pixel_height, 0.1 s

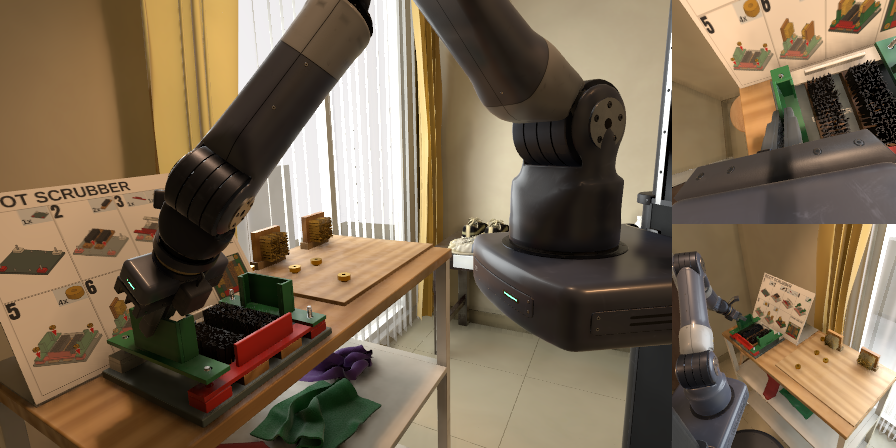R -244 215 493, -53 77 36, 55 -1 83, 5. Base. Camera 314, -1 20 98, 100 6 0

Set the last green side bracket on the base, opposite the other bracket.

R153328091500500500496 B500500500
